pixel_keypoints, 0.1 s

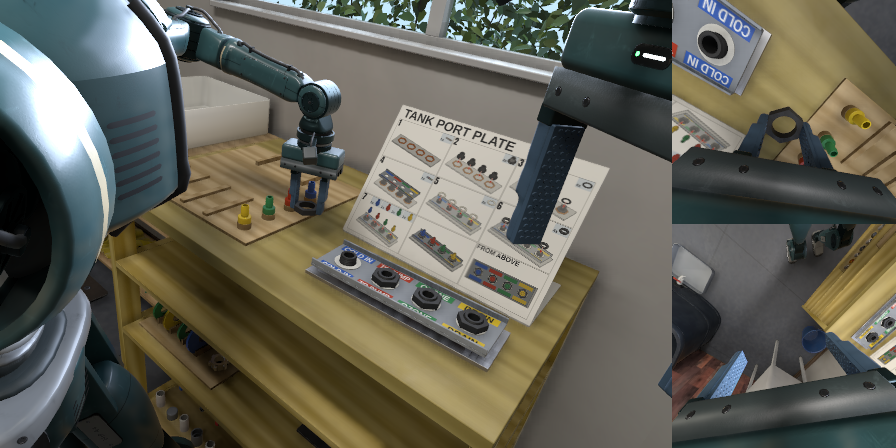R 131 29 234, -13 88 46, -20 -48 85, 110. L -57 -39 914, -13 87 47, -95 -25 19, 43. Base. Camera 1341, 13 -88 -46

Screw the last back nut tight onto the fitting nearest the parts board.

R868205499 L496400458475483459503493460 B500500500
